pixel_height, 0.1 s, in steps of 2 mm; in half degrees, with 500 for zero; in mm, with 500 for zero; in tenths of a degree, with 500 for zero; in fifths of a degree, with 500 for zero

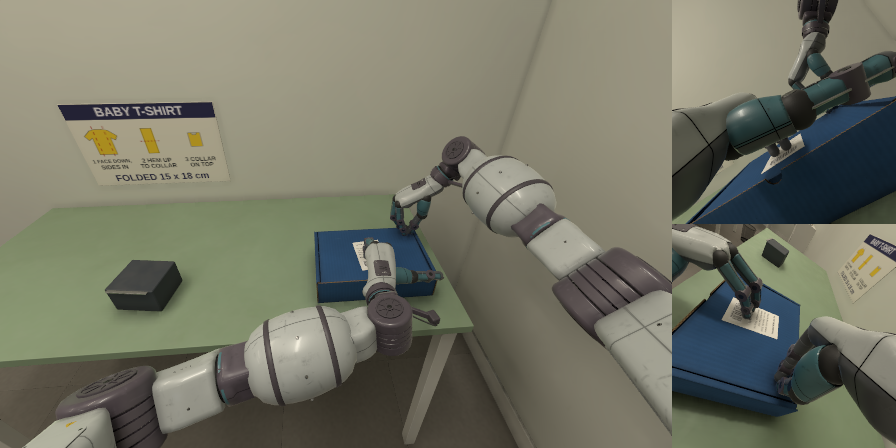R 212 508 706, 0 100 0, -99 0 10, 0, tips 20 51 152, 30 63 154, 5 62 153. L 101 529 577, -8 69 72, 3 72 -69, 34, tips 156 -24 52, 30 -78 154, 5 -80 155. Base. Head -5 35. Camera 1383, 0 57 82, 100 0 0

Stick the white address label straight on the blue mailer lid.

R405230433500500500500t503512495i500491496m500498499 L370260423499500500499t500500500i500500500m500502500 B500500500
